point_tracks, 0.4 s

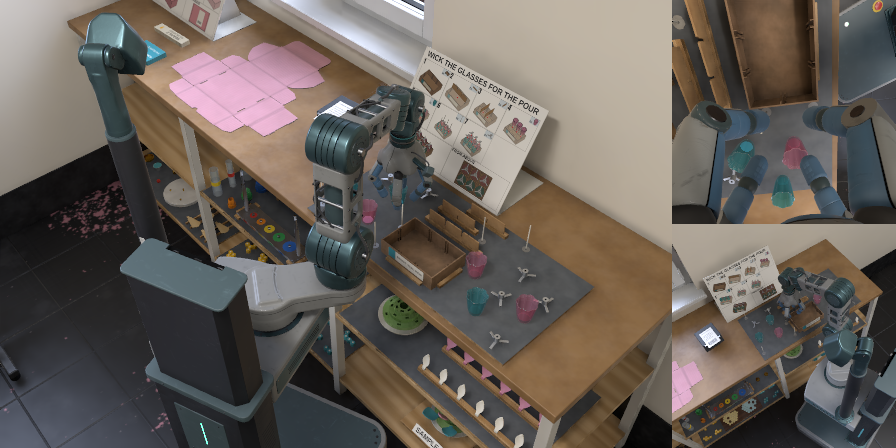R 154 -74 1796, 3 71 70, -98 -12 16, 51, tips 0 -32 158, 38 0 158, 0 38 158, -38 0 158. Base. Camera 1385, -4 -71 -70
0: (400.9, 153.2, 1.712)
1: (413.8, 193.8, 1.791)
2: (384.4, 190.4, 1.802)
3: (0.000, -0.032, 0.158)
4: (0.038, 0.000, 0.158)
5: (0.000, 0.038, 0.158)
6: (-0.038, 0.000, 0.158)
base: (0.000, 0.000, 0.000)

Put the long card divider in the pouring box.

0: (453.9, 176.3, 1.728)
1: (460.4, 214.2, 1.810)
2: (440.2, 213.2, 1.815)
3: (0.000, -0.023, 0.158)
4: (0.025, 0.000, 0.158)
5: (0.000, 0.025, 0.158)
6: (-0.025, 0.000, 0.158)
